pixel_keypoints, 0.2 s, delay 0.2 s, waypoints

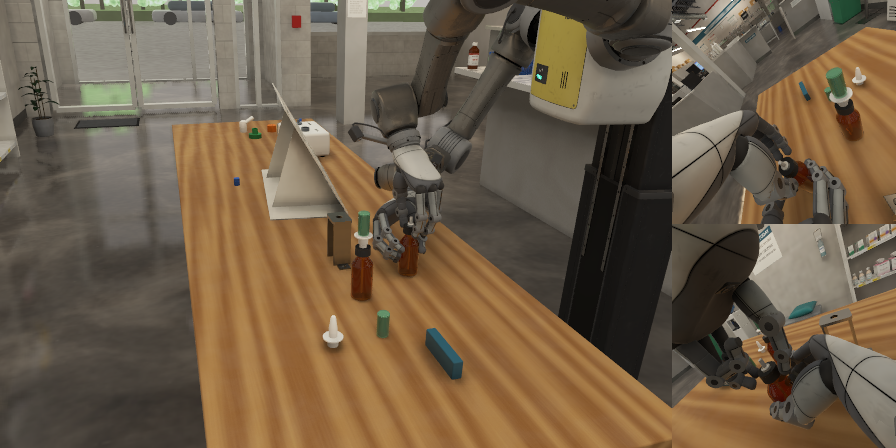R 140 46 1073, 26 76 -60, -95 10 -28, 31, tips 14 25 134, 25 71 135, 6 74 135, -11 72 131. L 143 3 1055, -3 92 38, -50 -34 80, 35, tips 14 -25 134, 25 -76 135, 6 -76 135, -11 -44 71. Base. Camera 500, 1 -93 -38

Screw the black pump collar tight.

R551468501579535499562538503t502533489i498483494m500489497r499497500 L578410500561499484587502517t500501500i500501500m500501500r500500499
